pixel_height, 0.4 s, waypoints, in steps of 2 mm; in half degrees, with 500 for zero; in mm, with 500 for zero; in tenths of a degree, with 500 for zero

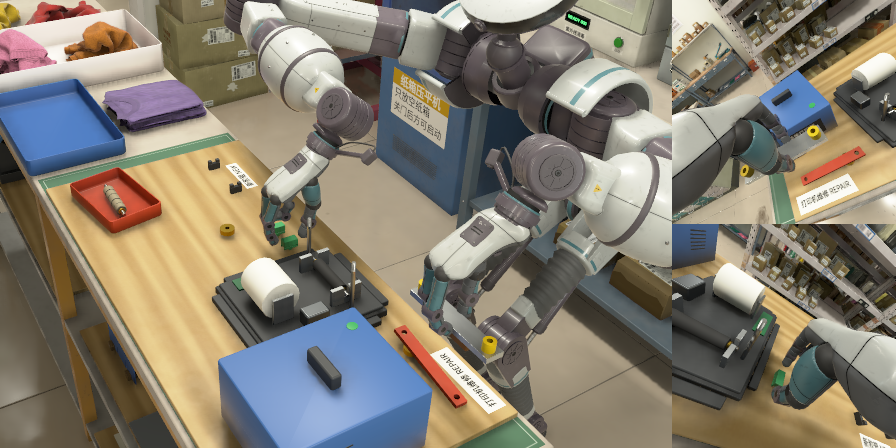R -60 915 1276, -4 100 -2, -88 -4 -47, 24, tips 22 27 154, 22 89 155, 9 54 92. L 195 781 905, 0 100 0, 85 0 53, 25, tips 21 -35 156, 31 -81 157, 4 -81 157. Base. Camera 1815, 2 57 82, 100 -3 0

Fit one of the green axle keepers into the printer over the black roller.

R288235446500500500501t500500500i500499500m500500500 L451309517500500500485t500462488i499517495m502518493
